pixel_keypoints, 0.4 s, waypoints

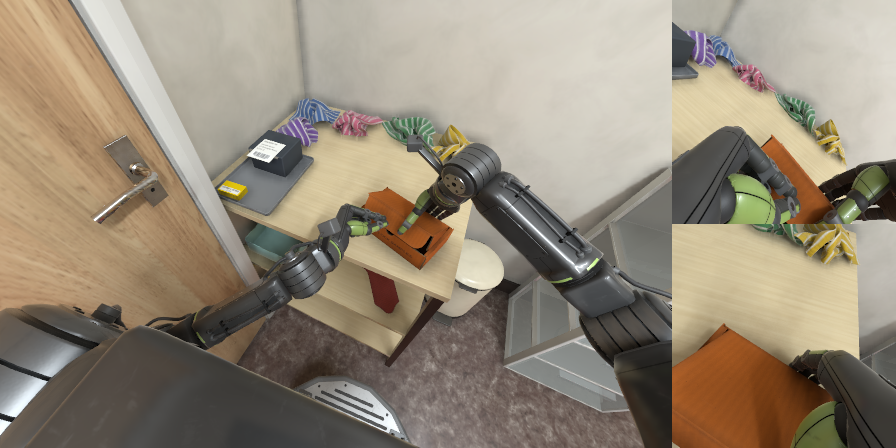R 179 -10 607, -41 63 67, 59 -37 71, 96, tips 14 -15 120, 21 114 119, 4 115 120, -12 113 118, -28 107 100. L 98 -8 566, 92 -3 39, 27 76 -59, 0, tips 15 -39 125, 17 -50 125, 6 -44 73, -10 -40 65, -22 -39 59. Base. Camera 1336, 0 -63 -78

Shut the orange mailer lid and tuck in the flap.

R610439505565508502582482503t498514503i499489504m500492502r500494502l500500500 L499495530550500524546487531t500497499i500499500m500500500r500500500l500500500 B500500500
